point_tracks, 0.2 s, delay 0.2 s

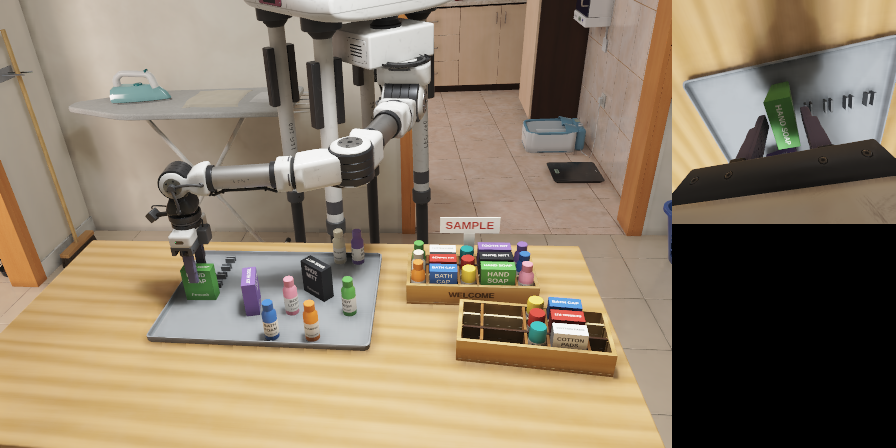R -312 105 1266, 7 88 48, 11 -48 87, 46. Base. Camera 759, -7 -87 -49
0: (186.1, 223.1, 1.208)
1: (191.8, 278.0, 1.237)
2: (201.3, 261.8, 1.294)
base: (0.000, 0.000, 0.000)

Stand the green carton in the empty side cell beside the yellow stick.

0: (186.0, 222.9, 1.208)
1: (193.6, 274.5, 1.249)
2: (199.4, 264.8, 1.283)
